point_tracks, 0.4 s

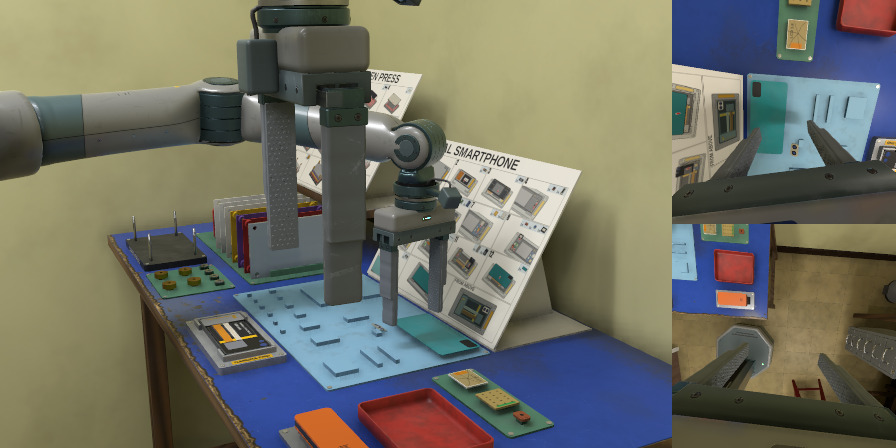R -20 24 572, 1 97 25, 35 23 -91, 128. L 120 134 1197, 0 97 24, -79 15 -59, 85. Base. Camera 1285, -2 -97 -25
0: (304.7, 92.8, 0.541)
1: (280.5, 231.6, 0.639)
2: (344.5, 286.3, 0.505)
10: (413.9, 234.4, 1.168)
11: (386.7, 316.3, 1.166)
12: (436.2, 301.8, 1.228)
base: (0.000, 0.000, 0.000)

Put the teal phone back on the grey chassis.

0: (304.9, 93.0, 0.541)
1: (280.5, 231.7, 0.639)
2: (344.5, 286.5, 0.505)
10: (434.5, 247.4, 1.179)
11: (404.0, 326.4, 1.188)
12: (461.1, 315.2, 1.230)
